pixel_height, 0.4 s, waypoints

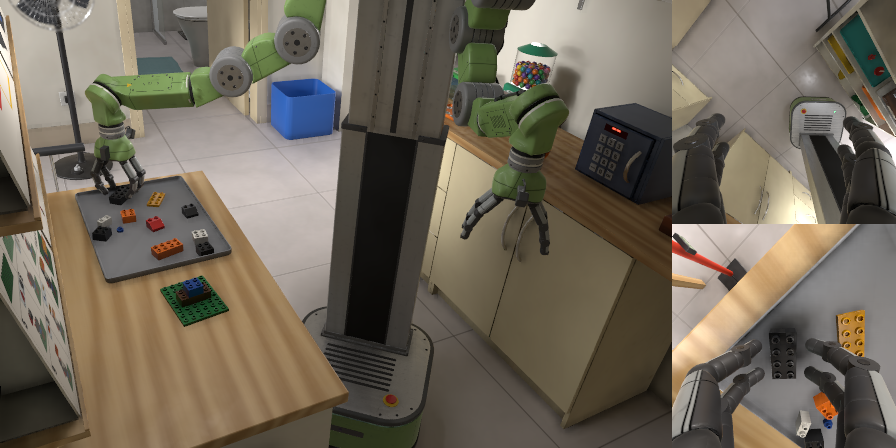R -503 746 1308, 0 100 0, 98 0 -20, 48, tips 18 -32 146, 18 32 147, -18 32 147, -18 -32 147. L 368 576 924, 0 100 0, -97 0 25, 126, tips 18 74 147, 18 -74 147, -18 -74 147, -18 74 147. Base. Camera 781, 4 53 85, 100 -7 0

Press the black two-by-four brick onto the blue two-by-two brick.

R120191024500500500485t500508500i500492500m500492500r500508500 L504235205500500500500 B500500500
